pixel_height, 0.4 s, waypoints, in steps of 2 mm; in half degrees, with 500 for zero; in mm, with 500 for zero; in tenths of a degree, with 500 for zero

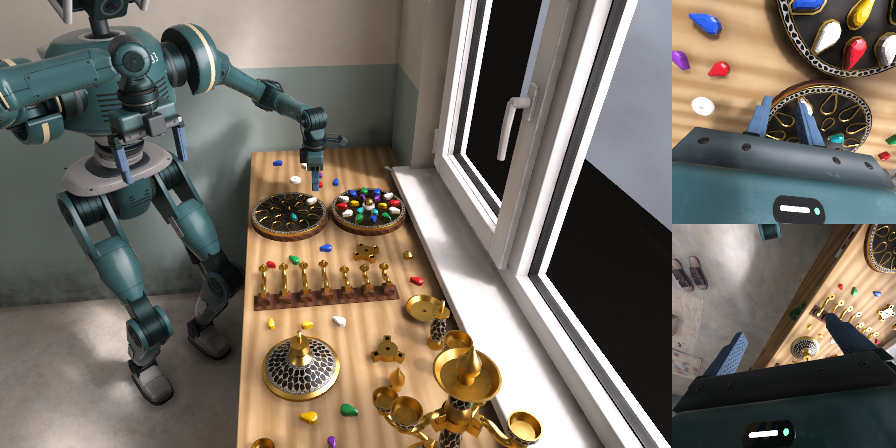R -350 445 831, 0 100 0, 65 0 76, 110. L -60 744 1275, 0 100 -1, 5 -1 -100, 34. Base. Camera 1505, 0 57 82, 100 0 0

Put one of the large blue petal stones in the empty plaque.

R155164530 L324173380501417501500 B500500500
